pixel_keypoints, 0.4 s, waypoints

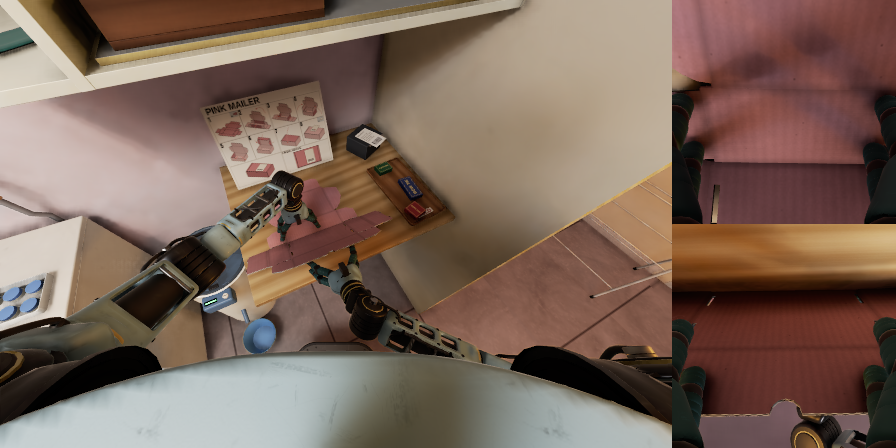R -10 101 650, -35 -41 84, -92 33 -21, 112, tips 19 -66 131, 19 66 131, -19 66 131, -19 -66 131. L -132 13 795, 0 53 85, 91 -34 21, 112, tips 19 66 131, 19 -66 131, -19 -66 131, -19 66 131. Base. Head 0 58. Camera 1557, 0 -53 -85

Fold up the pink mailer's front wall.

R516612533519558527478583529t500500500i500500500m500499500r500500500 L457475503479496503444515503t500500500i500500500m500502501r500499501 B500500500
